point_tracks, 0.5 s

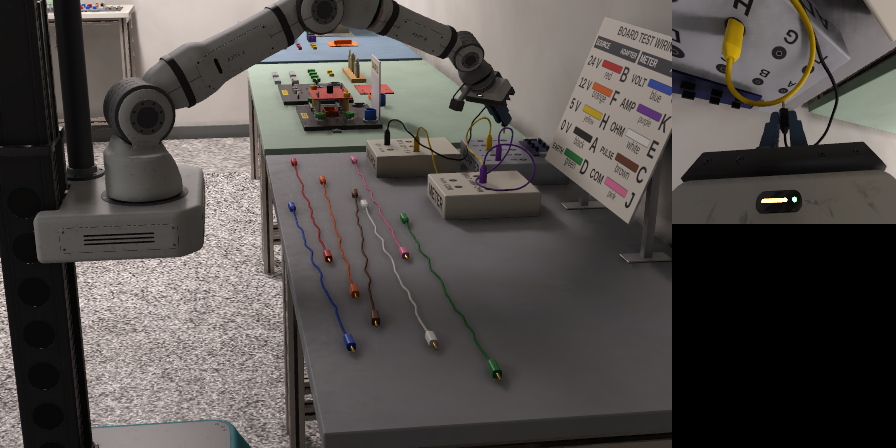R 385 -245 2247, 48 57 67, -69 -22 69, 13. Base. Camera 590, -1 -95 -32
0: (481.7, 82.2, 2.167)
1: (507.3, 117.8, 2.236)
2: (495.9, 115.7, 2.258)
base: (0.000, 0.000, 0.000)

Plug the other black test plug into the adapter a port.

0: (481.7, 83.8, 2.169)
1: (505.2, 118.9, 2.242)
2: (498.0, 117.7, 2.256)
